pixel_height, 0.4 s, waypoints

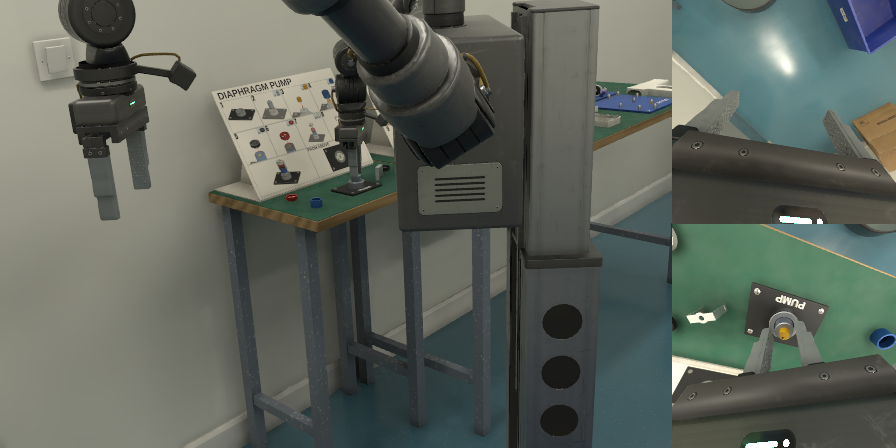R 15 513 1883, 0 100 0, -25 0 -97, 30. L -267 248 873, 0 100 0, -6 0 -100, 110. Base. Camera 563, -2 33 94, 100 7 0

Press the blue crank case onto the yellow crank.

R344164074500492500515 L125193315 B500500500
